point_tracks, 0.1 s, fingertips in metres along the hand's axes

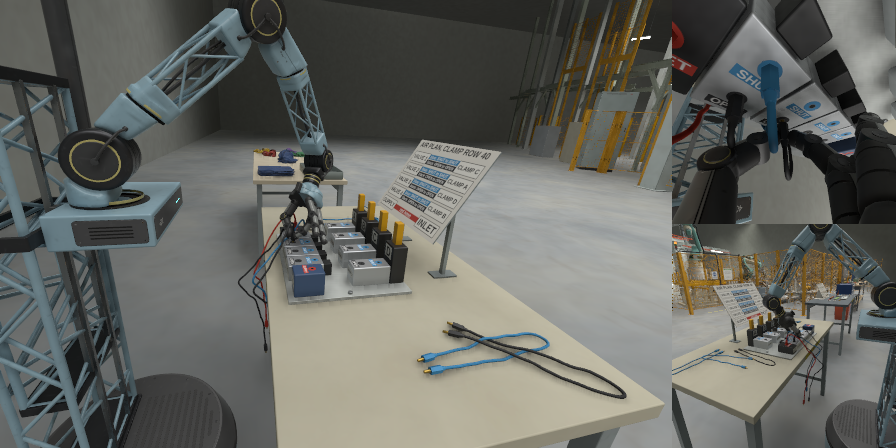R -137 27 1009, -28 91 -31, 88 10 -47, 5, tips 0 -16 174, 30 101 174, 0 13 178, -30 102 173. Base. Camera 1309, 5 -94 -32
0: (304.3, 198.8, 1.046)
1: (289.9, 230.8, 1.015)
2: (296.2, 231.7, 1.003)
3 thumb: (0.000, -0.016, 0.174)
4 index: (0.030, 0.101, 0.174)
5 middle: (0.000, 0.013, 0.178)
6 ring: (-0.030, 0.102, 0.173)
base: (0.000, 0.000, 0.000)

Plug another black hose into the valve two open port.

0: (304.0, 201.2, 1.049)
1: (290.3, 233.2, 1.015)
2: (295.3, 233.9, 1.005)
3 thumb: (0.000, 0.014, 0.158)
4 index: (0.030, 0.108, 0.170)
5 middle: (0.000, -0.033, 0.147)
6 ring: (-0.030, 0.102, 0.174)
